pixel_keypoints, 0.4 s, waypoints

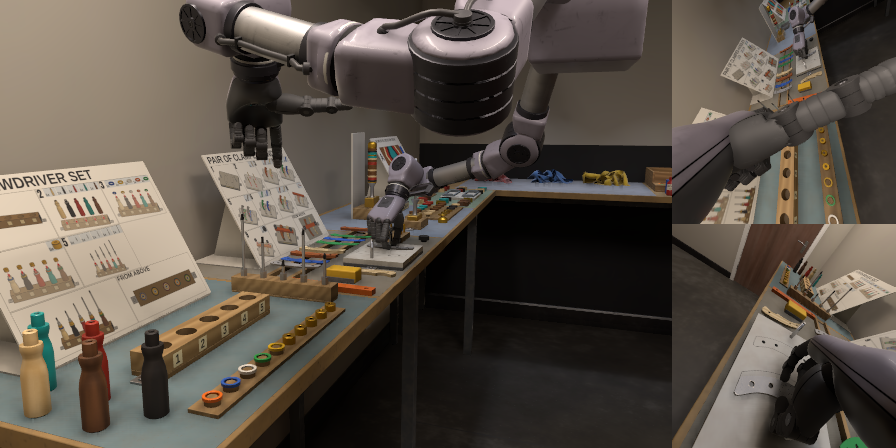R 137 65 1494, 0 99 17, -60 14 -79, 10, tips 16 28 108, 22 62 110, 5 43 71, -11 40 62, -27 38 56. L -93 -72 820, 3 100 1, 13 0 -99, 76, tips 122 -1 32, 30 -143 97, 5 -40 64, -11 -38 59, -27 -36 55. Base. Camera 1196, 0 -98 -18

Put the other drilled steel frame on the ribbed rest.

R549439489551509487547511492t501508497i499492496m500500498r500501497l500501498 L431296500434418503433427497t500500500i500500500m500500501r500501500l500501501
